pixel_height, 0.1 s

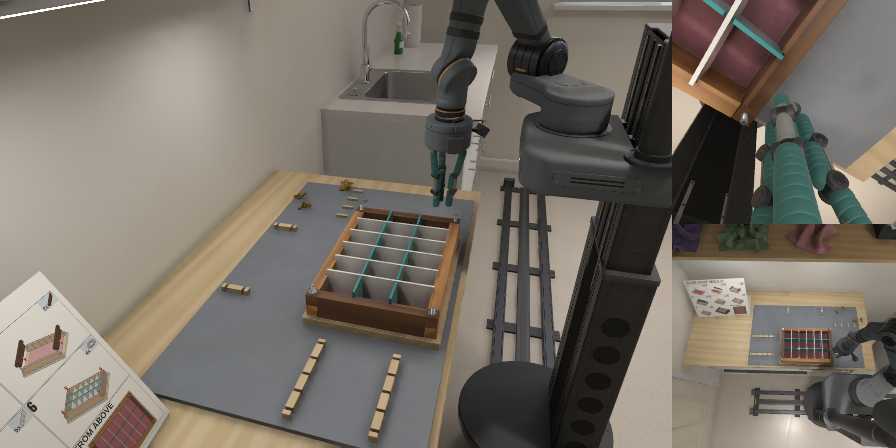R 232 554 1052, -1 100 1, -88 -1 47, 19. Base. Camera 671, -2 50 86, 100 3 0

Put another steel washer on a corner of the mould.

R456201125499500499499 B500500500
